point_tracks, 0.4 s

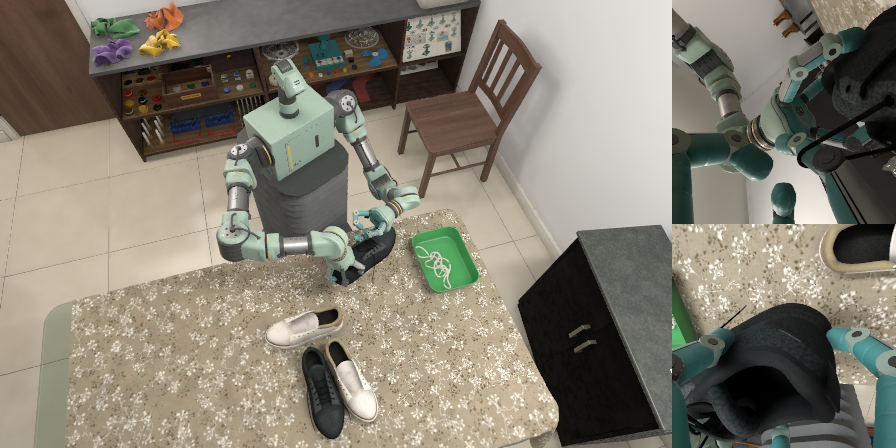R 29 146 1454, 17 39 91, -94 -22 27, 91, tips 0 -57 147, 46 22 146, -47 23 147. L 70 42 1398, -75 55 -37, 10 65 76, 9, tips 0 0 146, 16 -9 109, -16 -10 109. Base. Camera 1564, -1 -52 -85
0: (337.8, 254.7, 1.345)
1: (359.1, 270.2, 1.439)
2: (328.3, 262.1, 1.469)
3: (0.000, -0.057, 0.147)
4: (0.046, 0.022, 0.146)
5: (-0.047, 0.023, 0.147)
10: (382.5, 215.9, 1.442)
11: (356.6, 238.6, 1.409)
12: (356.0, 233.1, 1.387)
13: (0.000, 0.000, 0.146)
14: (0.016, -0.009, 0.109)
15: (-0.016, -0.010, 0.109)
base: (0.000, 0.000, 0.000)

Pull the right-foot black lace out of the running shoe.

0: (337.7, 254.7, 1.345)
1: (357.0, 269.5, 1.440)
2: (330.4, 262.6, 1.466)
3: (-0.001, -0.028, 0.143)
4: (0.026, 0.009, 0.143)
5: (-0.016, -0.003, 0.137)
10: (381.6, 213.1, 1.438)
11: (355.7, 236.0, 1.405)
12: (355.0, 230.3, 1.383)
